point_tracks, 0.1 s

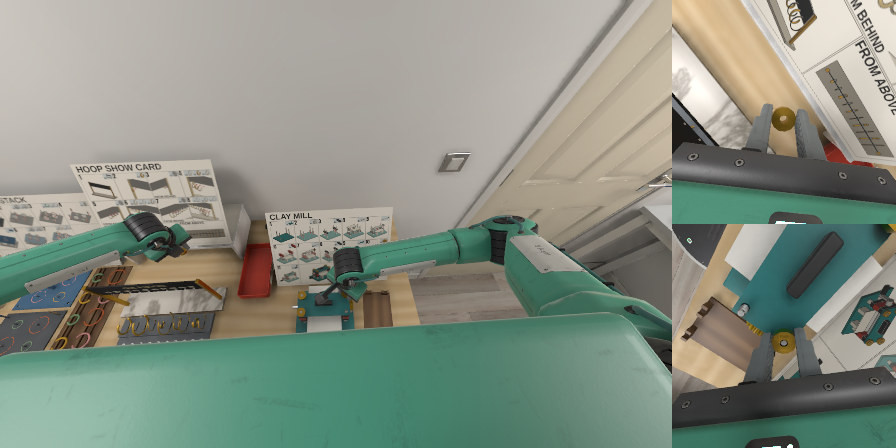R 31 222 718, 0 58 82, -78 -51 37, 24. L -513 86 740, -23 33 91, 66 -63 40, 26. Base. Camera 838, 0 -58 -82
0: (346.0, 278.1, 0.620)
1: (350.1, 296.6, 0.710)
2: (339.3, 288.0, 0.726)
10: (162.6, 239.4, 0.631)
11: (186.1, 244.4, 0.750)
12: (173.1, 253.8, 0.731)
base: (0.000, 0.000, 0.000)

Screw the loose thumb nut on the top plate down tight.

0: (345.7, 278.6, 0.621)
1: (345.3, 295.6, 0.713)
2: (342.8, 289.9, 0.724)
10: (162.6, 239.4, 0.631)
11: (182.5, 247.0, 0.744)
12: (176.8, 251.1, 0.736)
